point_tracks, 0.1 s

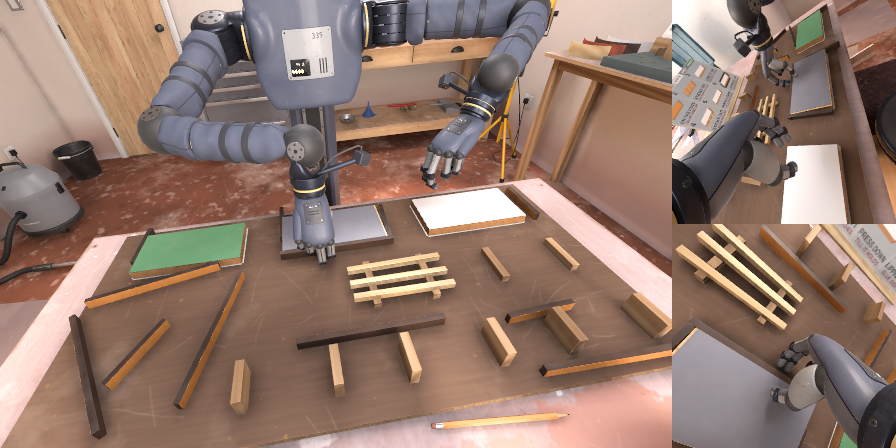R -26 43 656, -1 44 90, 15 89 -43, 30, tips 15 24 124, 23 69 125, 6 69 125, -10 40 66, -21 39 60. L 228 -100 672, 6 77 63, 81 -41 42, 31, tips 15 -24 125, 24 -70 125, 6 -70 126, -10 -40 66, -22 -39 60. Base. Camera 482, -6 -78 -63
0: (320.9, 217.5, 0.548)
1: (321.4, 232.3, 0.666)
2: (324.5, 253.7, 0.645)
3: (0.015, 0.024, 0.124)
4: (0.023, 0.069, 0.125)
5: (0.006, 0.069, 0.125)
6: (-0.010, 0.040, 0.066)
7: (-0.021, 0.039, 0.060)
10: (447.7, 124.2, 0.597)
11: (445.9, 173.5, 0.683)
12: (430.6, 181.5, 0.662)
13: (0.015, -0.024, 0.125)
14: (0.024, -0.070, 0.125)
15: (0.006, -0.070, 0.126)
16: (-0.010, -0.040, 0.066)
17: (-0.022, -0.039, 0.060)
base: (0.000, 0.000, 0.000)

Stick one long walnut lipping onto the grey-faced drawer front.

0: (302.4, 219.6, 0.546)
1: (306.2, 233.9, 0.664)
2: (308.9, 255.7, 0.643)
3: (0.015, 0.023, 0.124)
4: (0.023, 0.070, 0.125)
7: (-0.022, 0.039, 0.059)
10: (447.5, 124.1, 0.597)
11: (445.7, 173.4, 0.683)
12: (430.4, 181.4, 0.662)
15: (0.006, -0.070, 0.125)
16: (-0.010, -0.040, 0.065)
17: (-0.021, -0.039, 0.060)
